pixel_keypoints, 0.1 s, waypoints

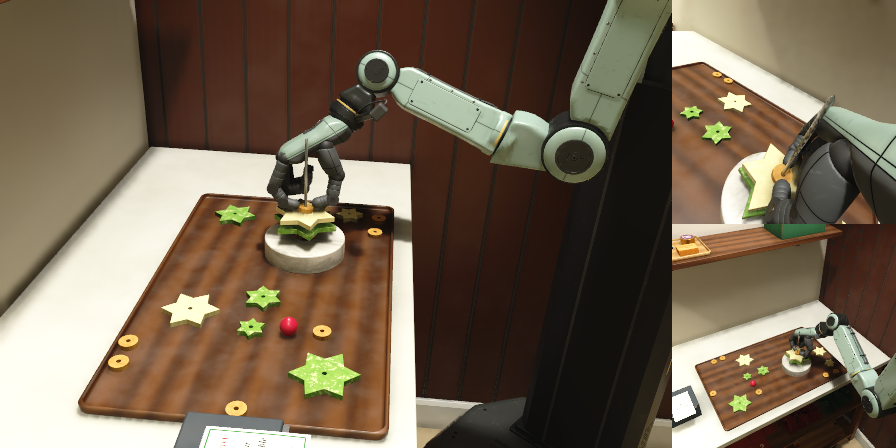R -53 -23 1171, -1 98 22, -100 1 -9, 9, tips 23 36 128, 24 75 131, 8 52 85, -14 49 75. Base. Camera 624, 4 -88 -47

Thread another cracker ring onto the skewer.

R468374500476478500462479500t499501500i500499499m500500500r500500500 B500500501
